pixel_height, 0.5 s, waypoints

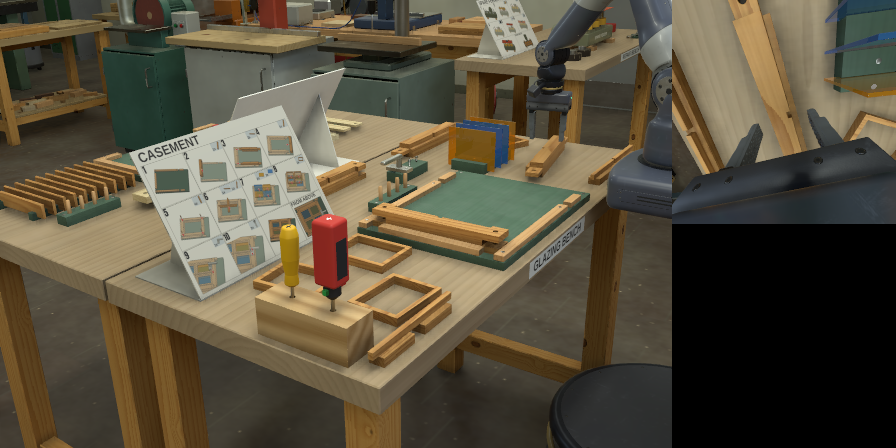R 550 566 1980, 0 100 0, -89 0 46, 67. Base. Camera 642, -2 38 93, 100 4 0

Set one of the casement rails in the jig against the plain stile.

R545151028501500500500 B500500500
